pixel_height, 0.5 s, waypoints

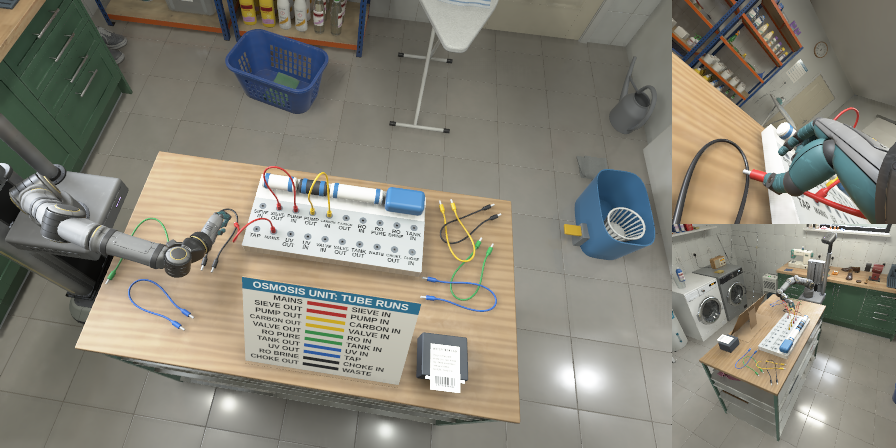R -308 1119 562, 24 87 43, 42 -49 76, 17, tips 12 18 104, 13 60 105, 5 36 63. Base. Camera 1191, 2 89 45, 100 -2 0

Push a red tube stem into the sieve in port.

R234224031500497503501t500500500i500500500m500500499 B500500500
